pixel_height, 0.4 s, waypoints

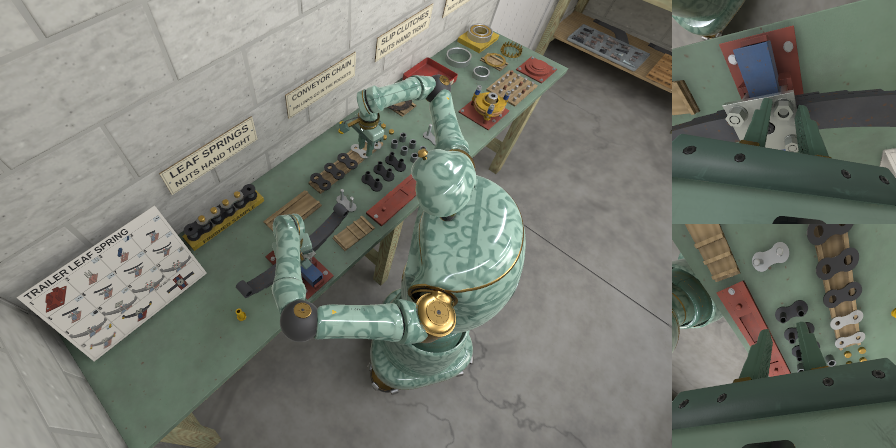R 104 1024 940, 0 100 0, -59 0 81, 31. L -128 1144 568, 0 100 1, -94 0 -33, 29. Base. Camera 1268, 0 85 53, 100 0 0

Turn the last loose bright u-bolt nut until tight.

R365148244 L295261124499390499500 B500500500
